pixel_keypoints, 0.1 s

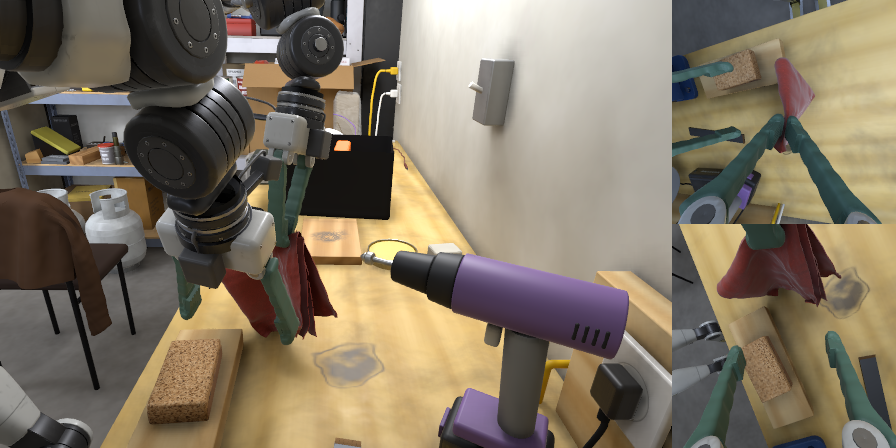R -114 108 500, -3 70 71, 97 20 -16, 110. L -77 18 590, -17 98 14, 31 -9 95, 2. Camera 1309, 2 -92 -39

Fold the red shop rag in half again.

R386534501353616501455654501 L463395572452513565447516573
